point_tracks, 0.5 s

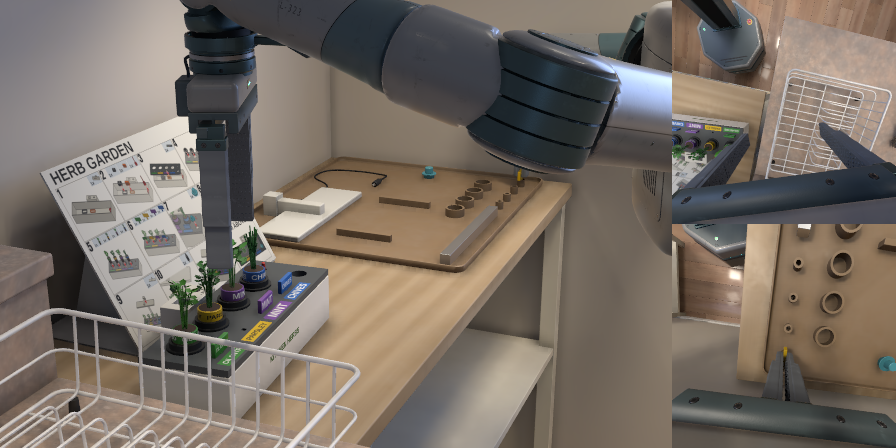R 397 -115 2292, 2 94 34, -91 -13 40, 5. L -106 7 1086, 2 94 33, -7 33 -94, 128. Base. Camera 697, -2 -94 -33
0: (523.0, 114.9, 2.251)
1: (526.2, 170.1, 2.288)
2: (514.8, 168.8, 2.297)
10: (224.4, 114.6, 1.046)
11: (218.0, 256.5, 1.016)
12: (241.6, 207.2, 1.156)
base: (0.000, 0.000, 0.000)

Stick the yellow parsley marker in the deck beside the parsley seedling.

0: (518.2, 91.1, 2.206)
1: (520.4, 147.7, 2.243)
2: (511.1, 146.8, 2.251)
10: (224.3, 114.9, 1.046)
11: (217.9, 256.8, 1.016)
12: (241.5, 207.4, 1.155)
